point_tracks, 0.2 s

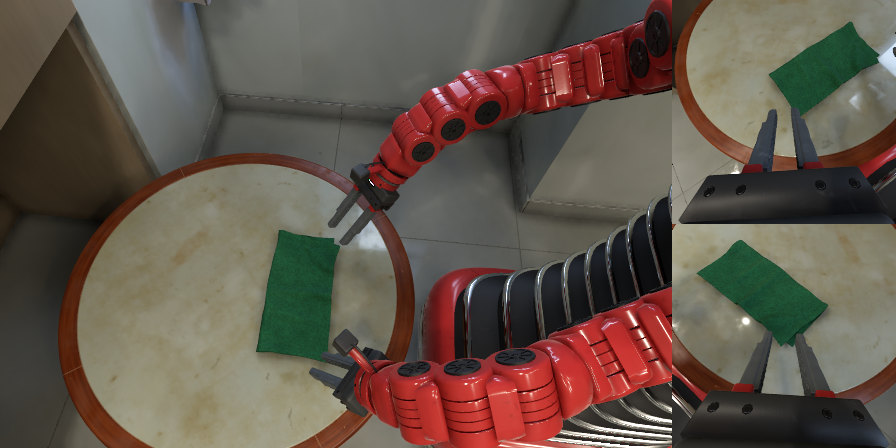R 8 13 903, -53 67 52, -51 -74 44, 34. L -21 225 743, -51 8 85, 59 -69 42, 20. Camera 1264, 1 -52 -86
0: (375.3, 185.3, 0.841)
1: (346.5, 240.1, 0.891)
2: (332.3, 219.2, 0.915)
10: (364.9, 380.4, 0.640)
11: (329.5, 354.9, 0.751)
12: (314.4, 375.5, 0.734)

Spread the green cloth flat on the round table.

0: (386.8, 190.6, 0.834)
1: (350.3, 237.9, 0.893)
2: (343.1, 221.0, 0.912)
10: (378.3, 355.1, 0.674)
11: (340.0, 337.5, 0.783)
12: (327.5, 358.1, 0.765)
